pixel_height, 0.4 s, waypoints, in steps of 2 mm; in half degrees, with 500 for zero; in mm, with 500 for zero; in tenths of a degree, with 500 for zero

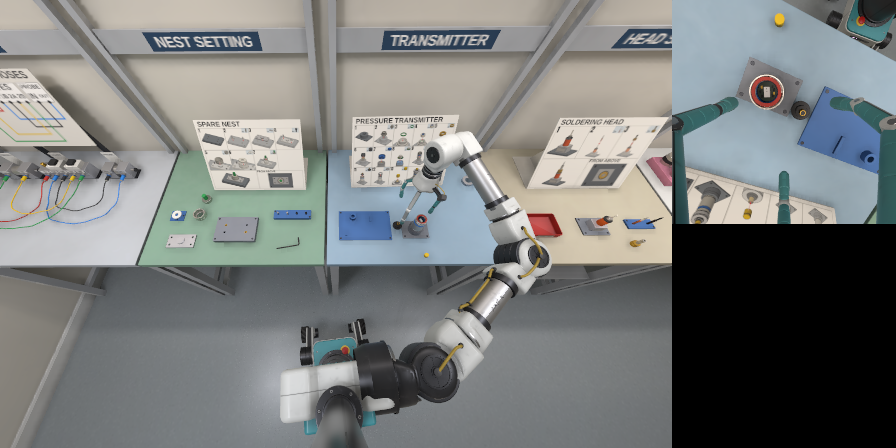R 289 809 465, -4 100 -8, -99 -3 11, 131, tips 0 -72 200, 63 36 200, -62 36 200. Base. Camera 1778, 0 90 45, 100 1 0

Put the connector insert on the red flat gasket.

R399218459510440499464t500520500i484490500m516490500 B500500500
